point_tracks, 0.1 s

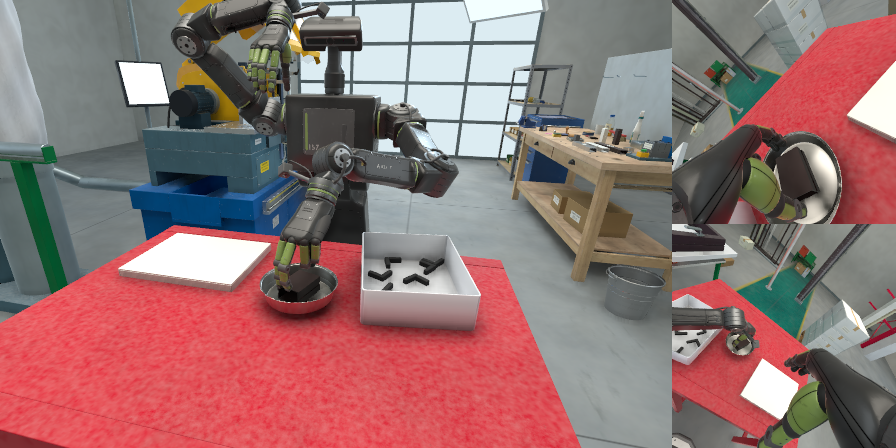R -136 -324 853, -1 93 37, -22 35 -91, 96, tips 15 -12 123, 21 106 124, 4 106 125, -13 107 122, -28 104 102. L -71 90 692, -2 93 36, 46 -31 83, 82, tips 15 1 125, 23 -96 125, 6 -96 125, -10 -41 65, -22 -39 60. Camera 399, 1 -93 -36
0: (275.0, 28.2, 0.809)
1: (285.9, 85.4, 0.905)
2: (267.7, 85.7, 0.800)
3: (0.015, -0.012, 0.123)
4: (0.021, 0.106, 0.124)
5: (0.004, 0.106, 0.125)
6: (-0.013, 0.107, 0.122)
7: (-0.028, 0.104, 0.102)
10: (296.8, 210.6, 0.649)
11: (311.6, 259.4, 0.734)
12: (282.4, 281.8, 0.650)
13: (0.015, 0.001, 0.125)
14: (0.023, -0.096, 0.125)
15: (0.006, -0.096, 0.125)
16: (-0.010, -0.041, 0.065)
17: (-0.022, -0.039, 0.060)

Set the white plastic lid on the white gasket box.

0: (275.1, 28.1, 0.809)
1: (285.9, 85.4, 0.905)
2: (267.7, 85.6, 0.800)
10: (296.4, 191.5, 0.635)
11: (311.5, 243.3, 0.721)
12: (281.8, 264.1, 0.636)
13: (0.015, 0.002, 0.124)
16: (-0.010, -0.040, 0.066)
17: (-0.021, -0.039, 0.060)
